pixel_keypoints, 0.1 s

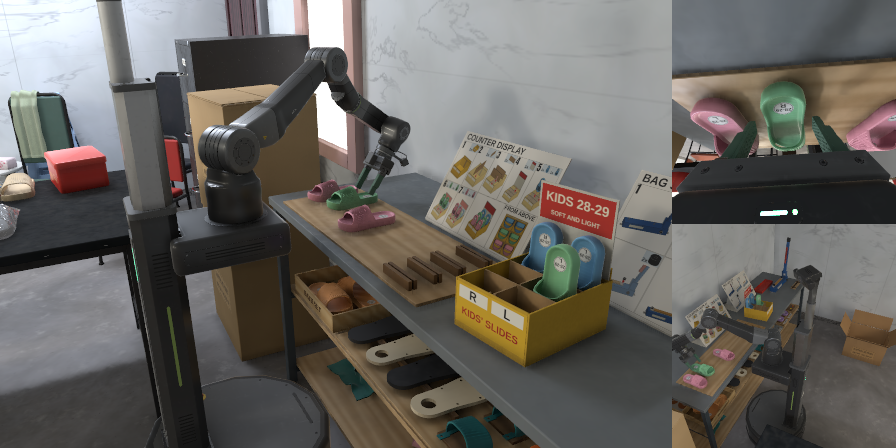R 100 -122 1929, -47 88 6, 44 30 -85, 79. Base. Camera 621, -4 -94 -35

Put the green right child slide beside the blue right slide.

R542410500518450501532462501 B500500500
